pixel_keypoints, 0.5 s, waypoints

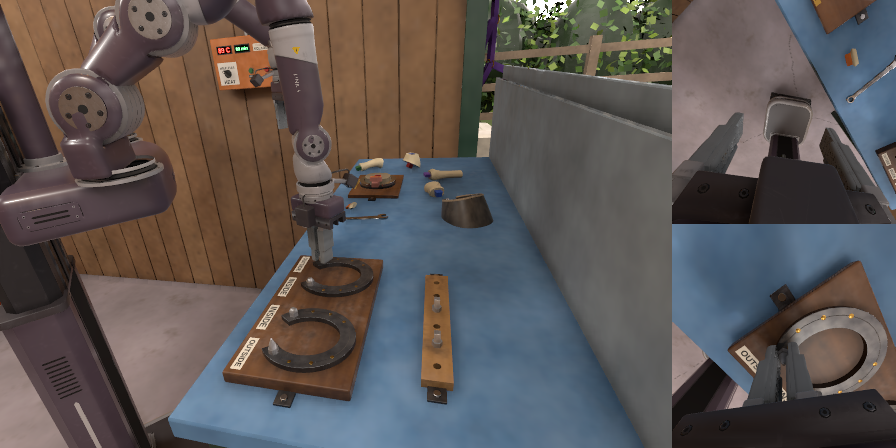R -28 60 719, 7 91 40, 79 20 -58, 12. L -134 -285 1043, 8 91 40, 52 31 -79, 94. Base. Camera 390, -8 -91 -40

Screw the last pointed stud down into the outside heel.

R480459500475540500495546498 L448287500462356500446350500 B500500500
